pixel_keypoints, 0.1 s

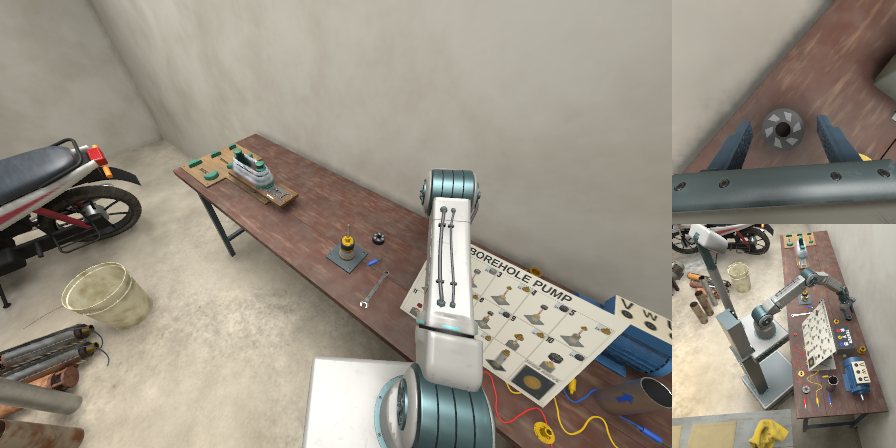R 448 26 993, 51 56 65, 8 72 -69, 70. Base. Camera 794, 0 -69 -73

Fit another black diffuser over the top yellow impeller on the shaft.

R600488521603501519611526520 B500500500
